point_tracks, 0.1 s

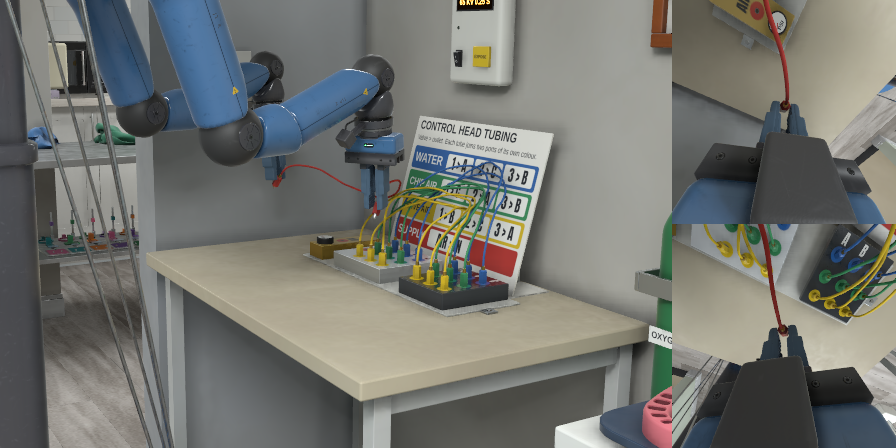R 71 -41 1705, 4 95 30, 91 9 -41, 14. L -130 -107 2042, 8 99 12, -68 14 -72, 14. Base. Camera 466, 1 -98 -20
0: (373.1, 134.4, 1.669)
1: (366.2, 199.5, 1.712)
2: (383.6, 201.0, 1.698)
10: (269.4, 116.9, 2.027)
11: (268.4, 173.9, 2.029)
12: (279.8, 172.2, 2.054)
base: (0.000, 0.000, 0.000)

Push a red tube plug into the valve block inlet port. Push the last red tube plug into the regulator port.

0: (369.3, 131.7, 1.695)
1: (368.9, 195.4, 1.739)
2: (378.5, 196.5, 1.728)
10: (275.7, 116.3, 2.027)
11: (279.6, 172.8, 2.031)
12: (286.0, 171.8, 2.046)
